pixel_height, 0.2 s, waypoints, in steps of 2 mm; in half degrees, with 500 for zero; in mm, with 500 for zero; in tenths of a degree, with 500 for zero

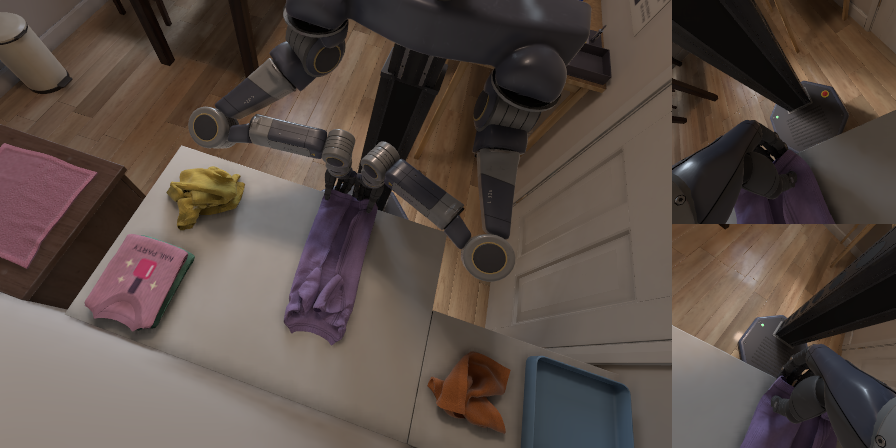R 41 808 467, -17 91 -39, 38 42 82, 22, tips 15 29 125, 21 65 125, 4 65 126, -13 64 122, -27 65 109. L 159 809 430, -8 90 -42, -15 -43 -89, 19, tips 15 -29 125, 21 -62 126, 4 -64 125, -13 -65 122, -27 -67 109. Base. Camera 1615, 7 91 41, 100 -7 0

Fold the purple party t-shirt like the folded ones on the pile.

R330191402500500500490t500505500i500495500m500494500r500494500l500495500 L368203402500500500491t500495500i500506500m500505500r500505500l500505500 B500500500
